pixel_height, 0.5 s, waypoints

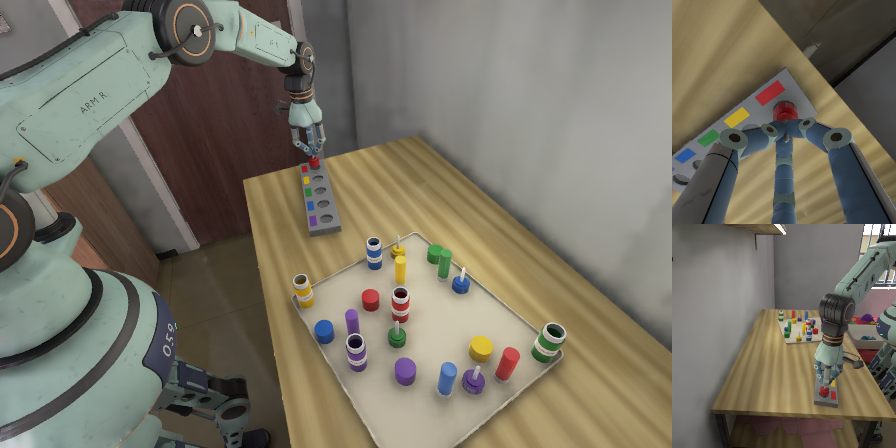R -125 472 877, 0 100 1, 84 0 54, 1, tips 0 -6 146, 8 5 146, -7 5 146. Base. Camera 551, -7 66 75, 99 11 0

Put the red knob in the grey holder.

R312154063500500501499t500504498i494497498m505497497 B500500500
